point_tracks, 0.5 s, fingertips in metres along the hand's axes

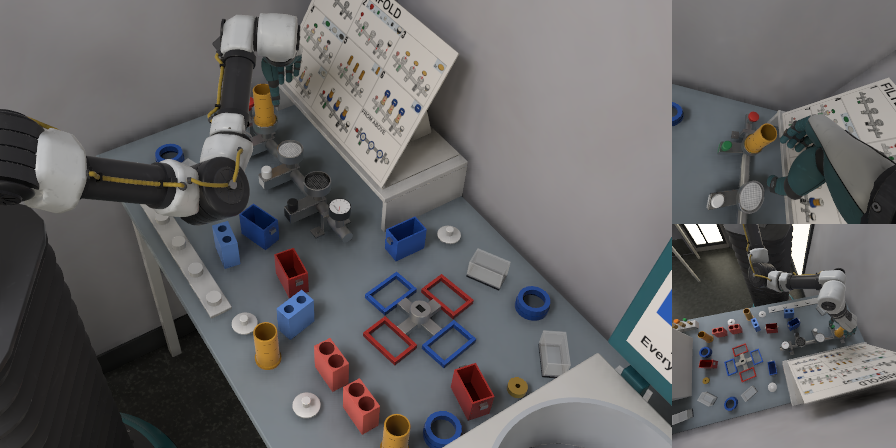R -121 -270 1557, 0 67 74, -6 -74 67, 53, tips 15 13 124, 21 81 126, 4 81 125, -12 81 122, -28 83 109. Base. Camera 1186, 0 -67 -74
0: (271.0, 37.3, 1.468)
1: (274.9, 99.7, 1.532)
2: (274.5, 77.1, 1.581)
3 thumb: (0.015, 0.013, 0.124)
4 index: (0.021, 0.081, 0.126)
5 middle: (0.004, 0.081, 0.125)
6 ring: (-0.012, 0.081, 0.122)
7 little: (-0.028, 0.083, 0.109)
base: (0.000, 0.000, 0.000)

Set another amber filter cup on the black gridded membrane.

0: (282.2, 50.0, 1.451)
1: (289.2, 112.3, 1.516)
2: (281.5, 89.7, 1.563)
7 little: (-0.027, 0.083, 0.109)
